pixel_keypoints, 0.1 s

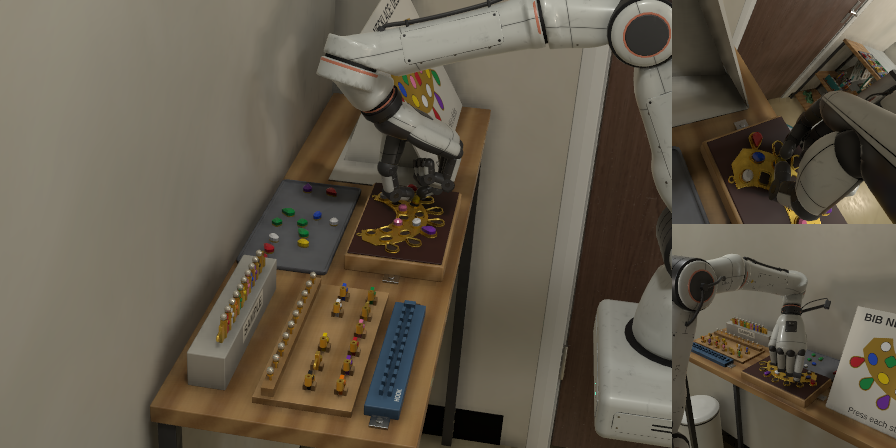R 130 -37 1810, -3 88 47, 93 -15 34, 0, tips 25 52 154, 27 79 157, 9 62 96, -14 59 85, -31 57 77. Base. Camera 1685, 4 -89 -46

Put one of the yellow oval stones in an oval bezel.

R583366501572469501583466501t500503499i500498499m500500500r500500500l500501499 B500500500
